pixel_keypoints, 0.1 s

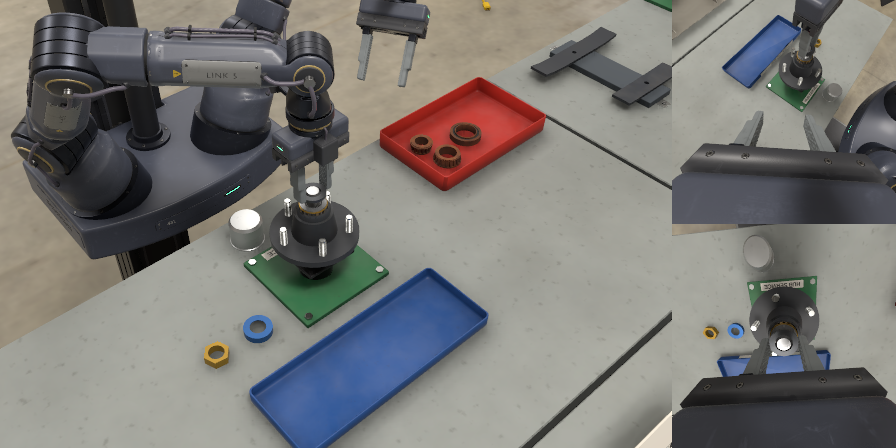R -36 -57 1193, 0 71 70, 76 -46 46, 41. L 77 -246 1274, -19 98 11, -95 -21 22, 58. Base. Camera 994, -1 -71 -70

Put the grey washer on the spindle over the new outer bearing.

R473362509458469506494438510 L559170500522273500568284500 B500500500
